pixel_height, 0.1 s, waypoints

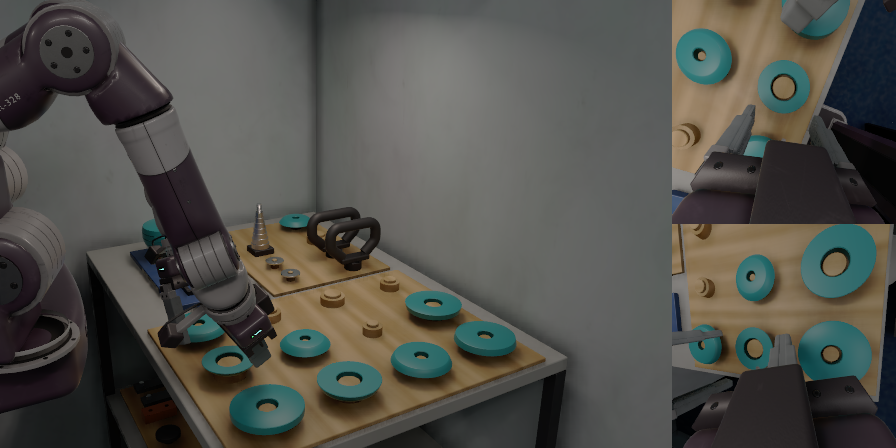R -107 500 846, 20 87 46, 63 25 -74, 0. L -197 507 938, 26 92 -30, -75 0 -66, 79. Base. Camera 579, 0 33 94, 100 -1 0

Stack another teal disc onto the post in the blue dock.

R257352079500500500501 L206325072500499499500 B502597501
